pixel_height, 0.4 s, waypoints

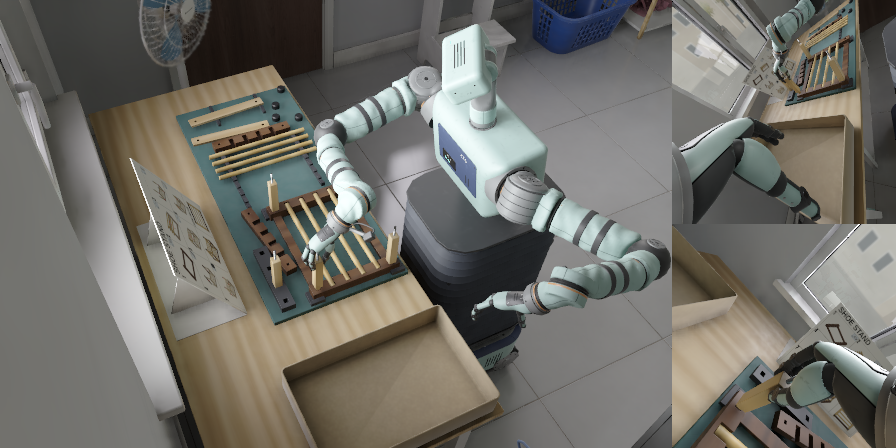R -22 1329 993, -4 100 -3, -90 -5 -43, 17, tips 11 29 106, 19 58 107, 3 58 108. L 370 1208 755, 0 100 0, 96 0 -26, 81, tips 13 10 103, 18 -89 104, 3 -90 105. Base. Camera 1489, 1 76 64, 100 -1 0

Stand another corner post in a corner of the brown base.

R319265144500500500486t501515495i499494499m500492498 L499318281500499500500 B500501499
